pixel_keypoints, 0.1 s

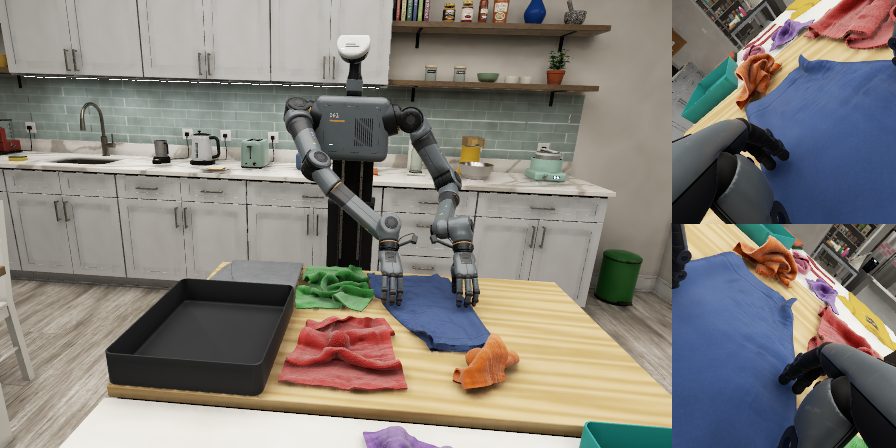R 181 222 1323, -3 96 27, -2 27 -96, 77, tips 17 0 123, 28 93 125, 6 94 125, -17 94 121. L 385 225 1313, -2 96 27, 2 -27 96, 78, tips 17 1 124, 28 -94 125, 6 -94 125, -17 -94 121. Base. Camera 1388, 3 -96 -28

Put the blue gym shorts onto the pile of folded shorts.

R559553502554595504559617497t500500500i500501500m500500500r500501500 L624554503617599498625617505t499499500i500500500m500500500r500500500
